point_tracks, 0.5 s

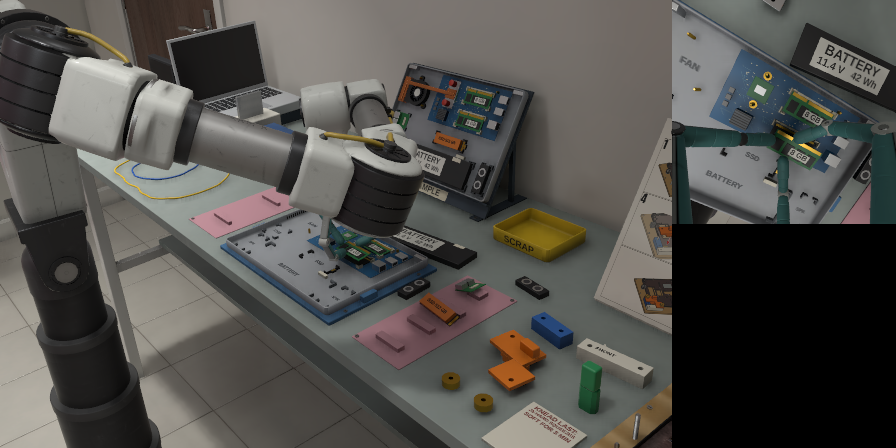R 25 63 1333, 16 86 49, 59 31 -74, 28, tips 0 -19 166, 19 10 166, -19 10 167. Base. Camera 680, -8 -88 -46
0: (338.7, 199.6, 1.274)
1: (340.9, 252.9, 1.351)
2: (356.9, 262.1, 1.315)
3: (0.000, -0.019, 0.166)
4: (0.019, 0.010, 0.166)
5: (-0.019, 0.010, 0.167)
base: (0.000, 0.000, 0.000)

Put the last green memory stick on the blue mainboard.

0: (338.3, 200.8, 1.281)
1: (343.0, 255.0, 1.352)
2: (354.0, 261.3, 1.328)
3: (0.000, -0.018, 0.165)
4: (0.014, 0.009, 0.165)
5: (-0.014, 0.009, 0.165)
